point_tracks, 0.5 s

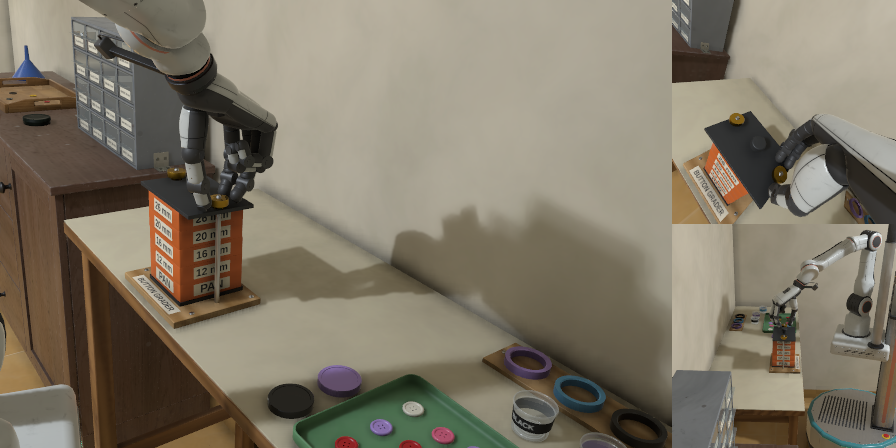R -175 -48 962, -9 92 37, 53 -27 81, 37, tips 21 37 177, 33 95 178, 9 95 177, -14 57 94, -30 56 84. Base. Camera 1331, 9 -92 -38
0: (219.3, 111.3, 0.918)
1: (203.9, 195.5, 0.939)
2: (229.5, 186.7, 0.985)
3: (0.021, 0.037, 0.177)
4: (0.033, 0.095, 0.178)
5: (0.009, 0.095, 0.177)
6: (-0.014, 0.057, 0.094)
7: (-0.030, 0.056, 0.084)
base: (0.000, 0.000, 0.000)

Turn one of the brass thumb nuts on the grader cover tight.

0: (218.7, 113.4, 0.918)
1: (205.6, 196.8, 0.944)
2: (226.9, 189.3, 0.982)
3: (0.021, 0.044, 0.176)
4: (0.033, 0.091, 0.178)
5: (0.009, 0.091, 0.177)
